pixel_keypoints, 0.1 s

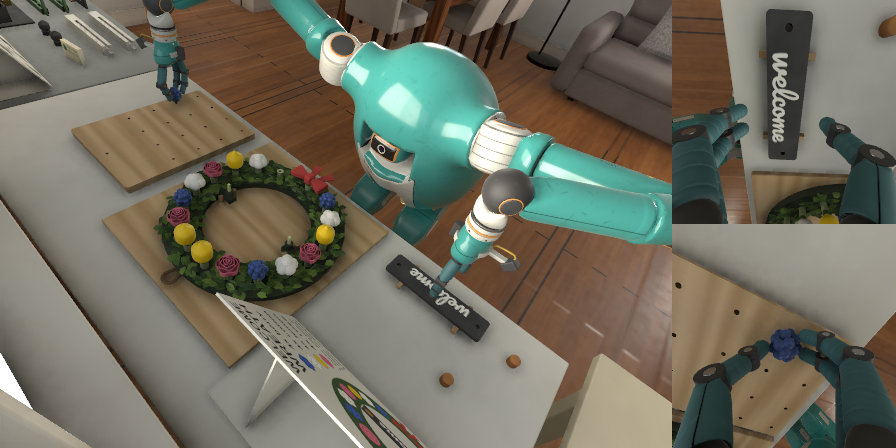R -458 -375 1040, -16 67 73, 22 -69 68, 31, tips 0 -25 145, 12 24 147, -12 24 146. L 223 105 729, -16 65 74, -67 48 -57, 80, tips 0 49 146, 12 -48 147, -12 -48 147. Base. Camera 1413, 16 -66 -74

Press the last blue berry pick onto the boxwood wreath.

R330218472334289479341281470t500506499i500494498m500496499 L636521500596600497623556502t500500500i500500500m500500500 B500500500
